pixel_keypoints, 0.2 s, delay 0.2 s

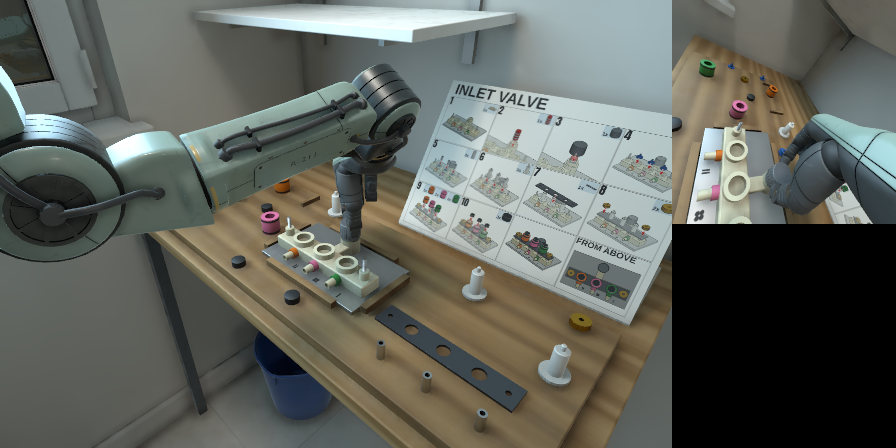R 25 -5 708, 1 86 51, -11 -51 85, 16, tips 18 31 148, 21 79 150, 8 53 80, -14 49 72. Base. Camera 448, -2 -86 -52

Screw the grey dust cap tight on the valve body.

R514396498512498509516491488t503510498i501490497m500501496r500501496 B500500500
